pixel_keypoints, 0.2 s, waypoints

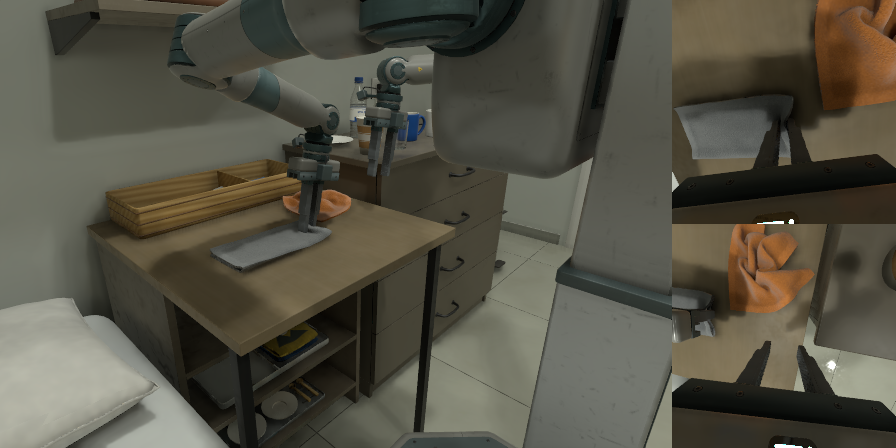R 116 -143 1145, -12 96 25, 69 -10 72, 49. L -71 7 1031, -14 97 22, 68 -7 73, 15. Base. Camera 1160, -1 -93 -37

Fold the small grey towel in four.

R548354500 L474430497472503495464503500 B500500500
